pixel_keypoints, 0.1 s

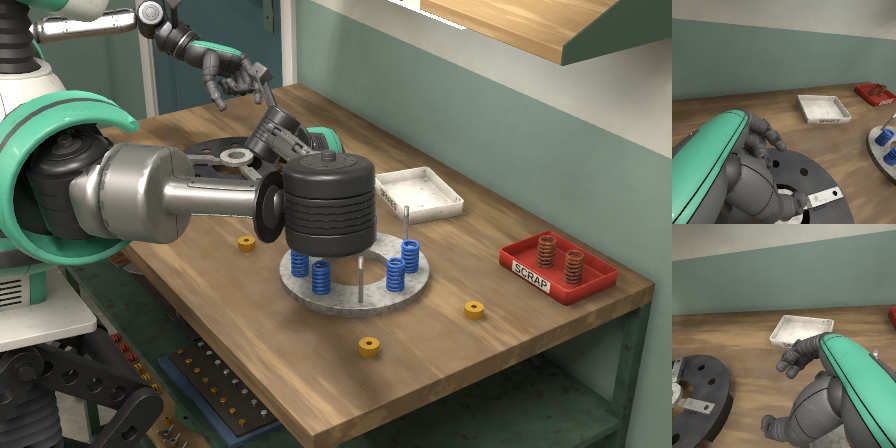R -54 -96 1524, -30 31 90, 90 -20 37, 52, tips 15 13 125, 24 80 126, 7 80 126, -10 41 66, -21 39 60. L -171 -220 1732, 33 91 -26, -90 22 -38, 33, tips 15 -13 124, 15 -80 125, 6 -44 75, -10 -40 67, -22 -39 60. Base. Camera 796, 0 -87 -48

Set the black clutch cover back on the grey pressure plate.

R483364503441410504479398503t499500500m500499500r500500500l500500500 L384229500389320499418311501t500501500i500500500m501500500r500500499l500500500 B500500500
